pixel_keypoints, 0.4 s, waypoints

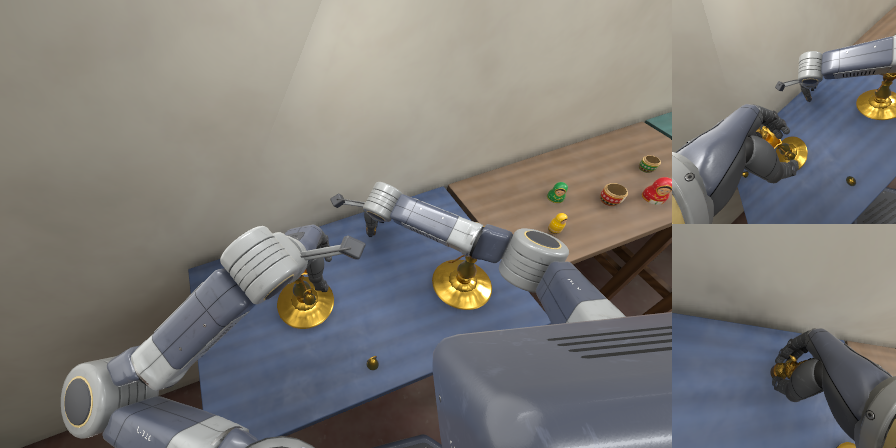R 97 11 995, -2 68 73, 15 -72 68, 18, tips 15 30 124, 24 62 125, 5 63 125, -10 40 59, -21 39 54. L -23 82 635, 26 61 75, 4 77 -64, 44, tips 15 -17 124, 23 -76 125, 7 -77 125, -10 -40 66, -21 -39 60. Base. Camera 842, -8 -63 -77

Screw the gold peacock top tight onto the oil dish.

R552455412550514420548505411t503525491i497486495m500487495r499502498l500501498 L464507499487592500486546500t500500500i500500500r500500500l500500500 B500500500
